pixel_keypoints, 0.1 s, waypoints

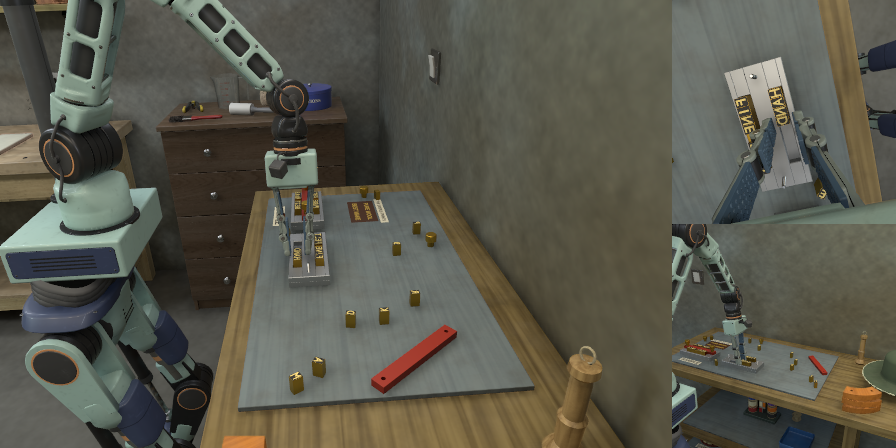R -77 39 973, 4 95 30, -100 6 -5, 28. Base. Camera 517, -3 -90 -44

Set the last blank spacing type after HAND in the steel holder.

R457424492472512493450514493 B500500500
